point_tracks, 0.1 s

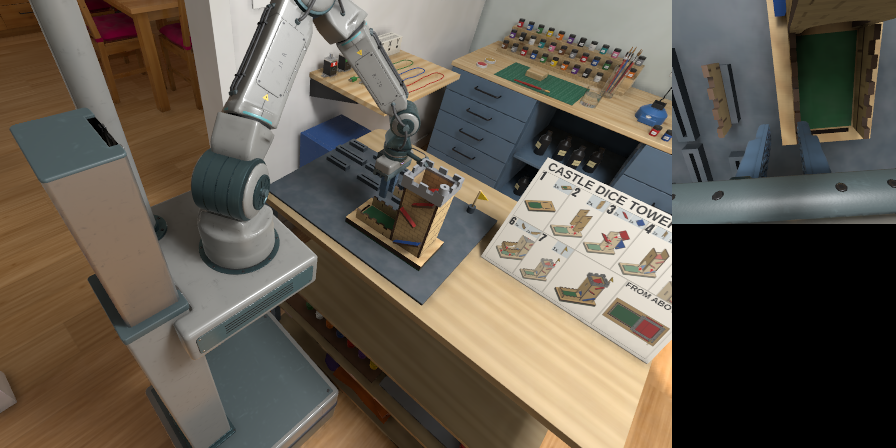R 143 -95 1051, -9 70 71, -66 49 -57, 26. Base. Camera 754, 9 -70 -71
0: (394.5, 153.9, 0.967)
1: (390.6, 185.8, 1.065)
2: (381.1, 193.0, 1.038)
base: (0.000, 0.000, 0.000)

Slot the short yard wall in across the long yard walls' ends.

0: (407.2, 150.8, 0.982)
1: (402.2, 182.6, 1.080)
2: (393.0, 189.5, 1.054)
